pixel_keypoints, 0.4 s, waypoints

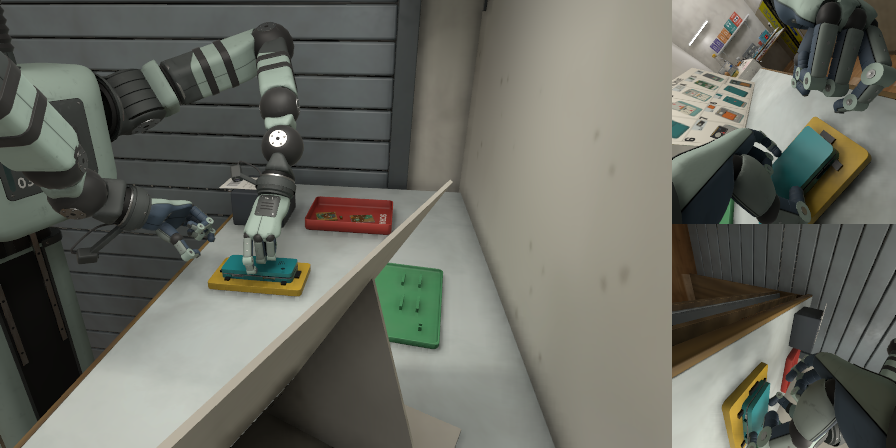R -206 40 691, 75 64 16, 14 -39 91, 28, tips 13 11 90, 13 67 92, 5 37 62, -8 34 55. L -124 68 700, -5 91 41, 16 -40 90, 28, tips 13 -12 91, 13 -68 92, 5 -37 53, -8 -36 47. Base. Camera 376, 1 -91 -41

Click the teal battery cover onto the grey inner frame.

R312464500365547497378525503t500500500i500500500m500500500r500500500 L421459500429549504418574496t499504502i500497501m500500501r500500500 B500500500
